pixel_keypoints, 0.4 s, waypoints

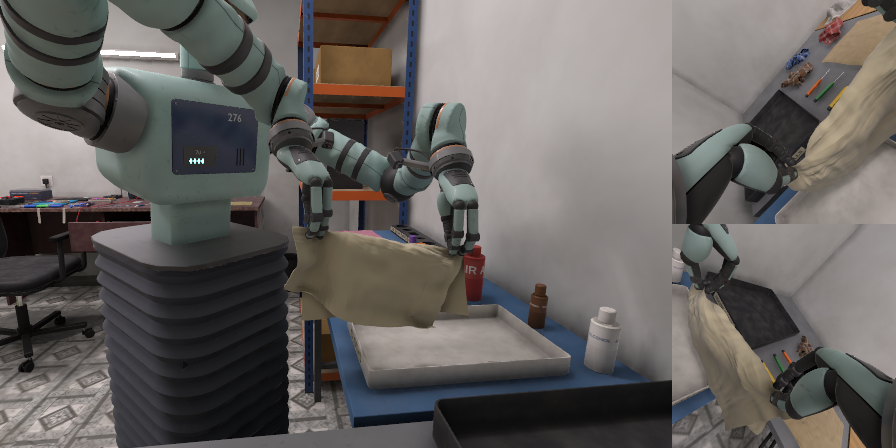R -30 8 469, -2 98 19, 43 18 -88, 0, tips 13 36 103, 19 46 105, 4 47 104. L 171 34 503, 0 98 19, -13 -19 97, 0, tips 13 -37 103, 18 -47 105, 4 -47 104. Base. Camera 308, 1 -98 -19

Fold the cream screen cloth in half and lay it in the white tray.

R479371500t501508497i499492497m500498499 L624408500614530504621537495t500492497i499507497m500501500 B500500500
